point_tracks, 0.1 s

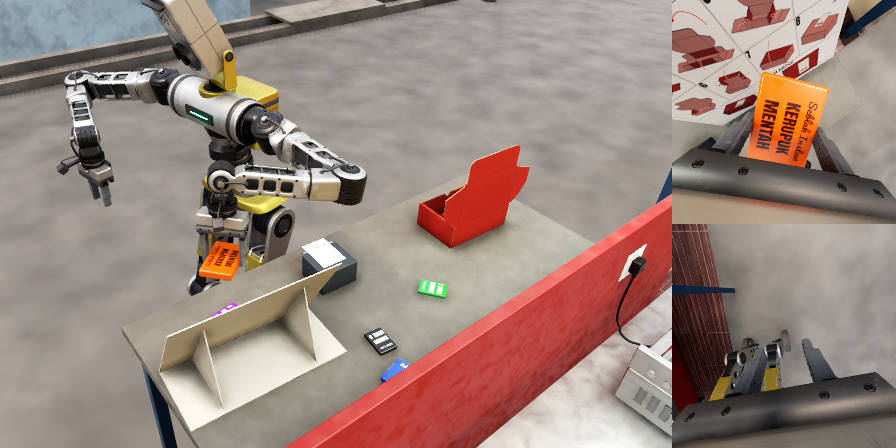R -708 -77 1727, -4 81 59, -77 -40 49, 50. L -267 81 1359, -6 89 46, -98 -13 12, 79. Base. Camera 1117, 3 -81 -59
0: (92.4, 163.1, 1.657)
1: (107.4, 202.0, 1.710)
2: (94.3, 193.3, 1.745)
10: (221.6, 211.8, 1.304)
11: (203.0, 254.1, 1.365)
12: (243.0, 259.8, 1.354)
base: (0.000, 0.000, 0.000)

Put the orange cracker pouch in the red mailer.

0: (92.5, 163.0, 1.657)
1: (107.5, 201.9, 1.710)
2: (94.4, 193.2, 1.745)
10: (221.6, 211.5, 1.304)
11: (203.4, 253.9, 1.365)
12: (242.7, 259.5, 1.354)
base: (-0.054, -0.001, 0.010)
